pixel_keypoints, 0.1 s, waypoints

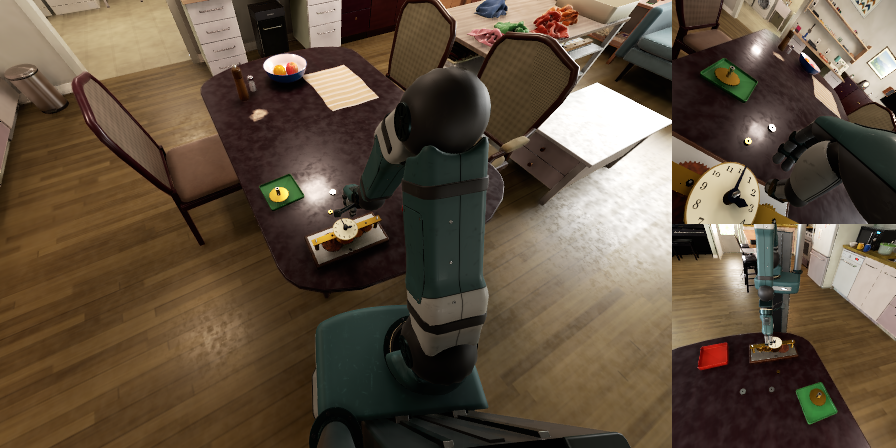R 49 -50 880, 0 54 84, -22 -82 53, 21, tips 15 28 124, 24 65 126, 6 65 125. Base. Camera 863, 0 -54 -84

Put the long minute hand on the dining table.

R510460479512503477507485484t500500500i500499499m500500500 B500500499
